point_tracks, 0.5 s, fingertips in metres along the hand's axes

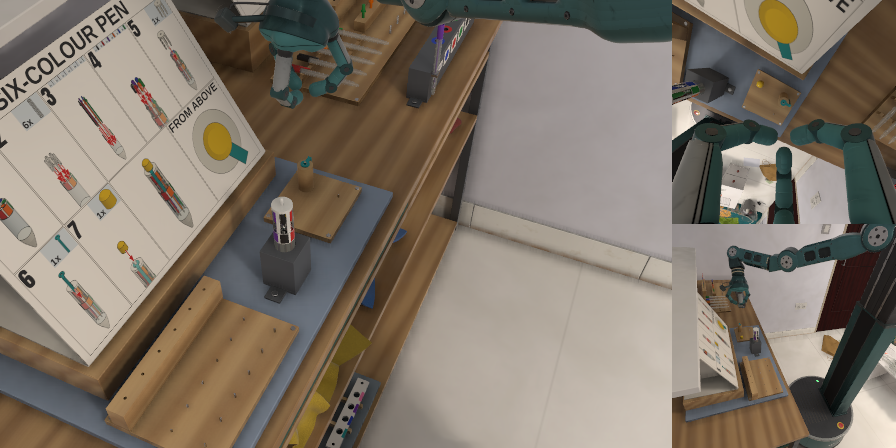R -46 -177 946, 0 69 73, 42 -66 62, 17, tips 0 -17 136, 15 8 136, -15 8 137. Base. Camera 760, 0 -69 -73
0: (298.1, 15.4, 0.859)
1: (295.2, 102.0, 0.934)
2: (307.6, 87.3, 0.958)
3 thumb: (0.000, -0.017, 0.136)
4 index: (0.015, 0.008, 0.136)
5 middle: (-0.015, 0.008, 0.137)
base: (0.000, 0.000, 0.000)

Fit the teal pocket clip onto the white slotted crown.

0: (298.9, 33.1, 0.876)
1: (296.1, 116.7, 0.952)
2: (308.3, 101.9, 0.975)
